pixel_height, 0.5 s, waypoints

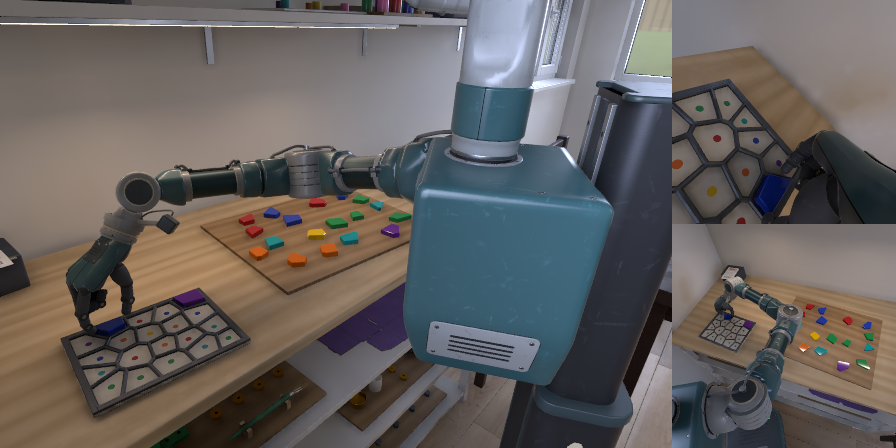R -380 471 609, 0 100 1, -54 1 -84, 31, tips 15 15 124, 15 78 126, 6 44 74, -10 41 65, -22 40 59. Base. Camera 503, 1 42 91, 100 -2 0

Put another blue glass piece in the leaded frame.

R138277069500523500503t500498500i500503500m500500499r500499501l500500500 B500500500
